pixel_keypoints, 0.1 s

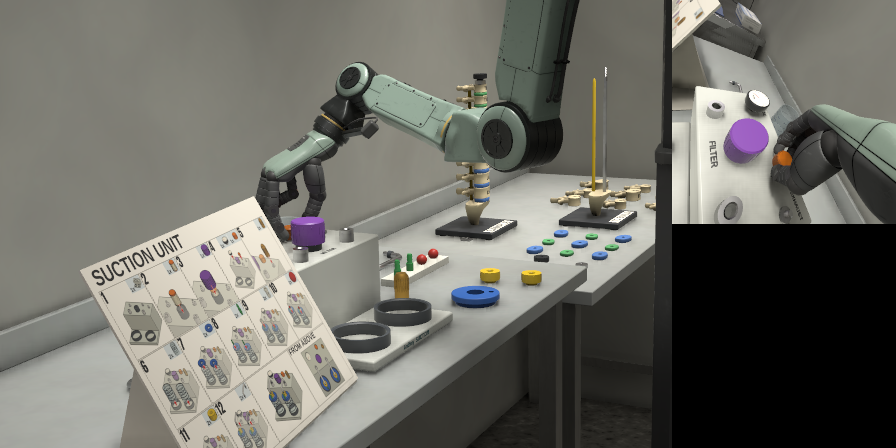R -73 8 1863, 0 98 20, -97 4 -22, 17, tips 21 38 148, 33 73 149, 7 77 149, -14 52 67. Base. Camera 568, -4 -98 -22

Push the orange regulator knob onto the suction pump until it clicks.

R454398500462504499449505501t503537483i496482493m500482492r500500499 B500500500
